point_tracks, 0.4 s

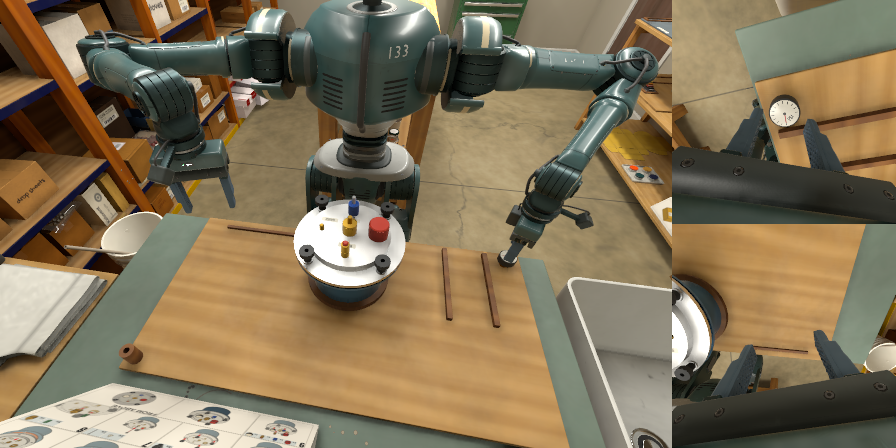R -241 -40 596, 1 68 73, -99 13 -10, 70. L 428 60 754, 1 67 74, -59 60 -54, 50. Base. Camera 676, -1 -68 -74
0: (185.7, 148.0, 0.508)
1: (232.7, 199.0, 0.601)
2: (184.0, 204.9, 0.591)
10: (535.4, 212.9, 0.665)
11: (508.3, 257.4, 0.735)
12: (516.4, 238.5, 0.773)
base: (0.000, 0.000, 0.000)

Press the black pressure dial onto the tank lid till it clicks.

0: (185.7, 148.2, 0.508)
1: (232.8, 199.2, 0.601)
2: (184.1, 205.0, 0.591)
10: (530.0, 221.8, 0.684)
11: (505.5, 264.9, 0.752)
12: (510.7, 244.9, 0.793)
